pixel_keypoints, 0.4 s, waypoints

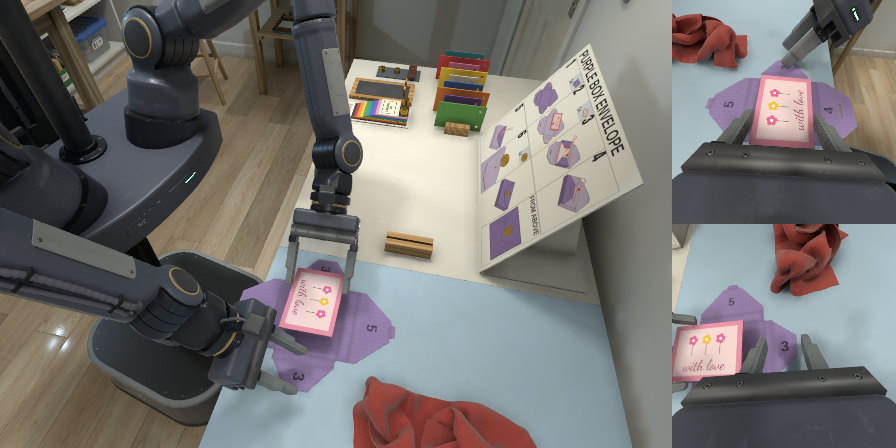R -65 216 623, 64 55 54, -18 79 -58, 48. L -31 100 717, -15 99 -2, -98 -15 14, 87. Base. Camera 650, 1 -66 -75

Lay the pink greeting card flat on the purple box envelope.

R394666500461681500450748500 L490503503451598503508613507 B500500500
